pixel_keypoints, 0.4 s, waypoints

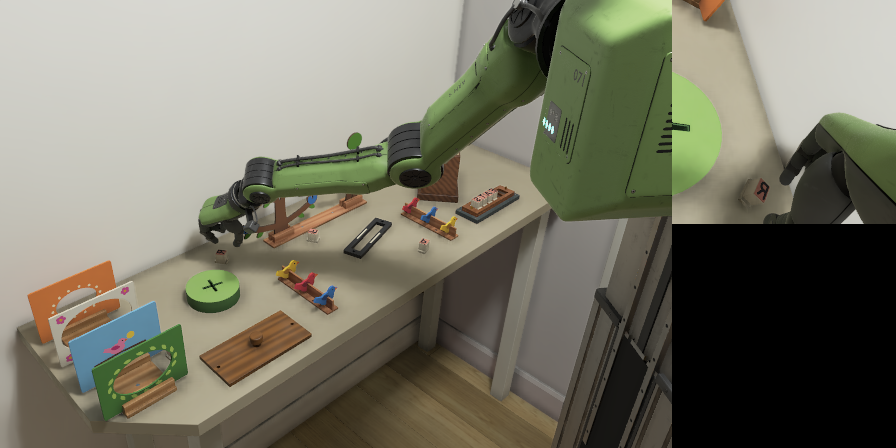R -229 34 1358, 5 59 80, -98 -14 16, 18, tips 15 24 124, 15 71 125, 6 44 74, -10 40 66. Base. Camera 818, 2 -84 -54

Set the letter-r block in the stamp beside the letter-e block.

R373486511394540509376536509t500500500i500500500m500500500r500500500 B500500500
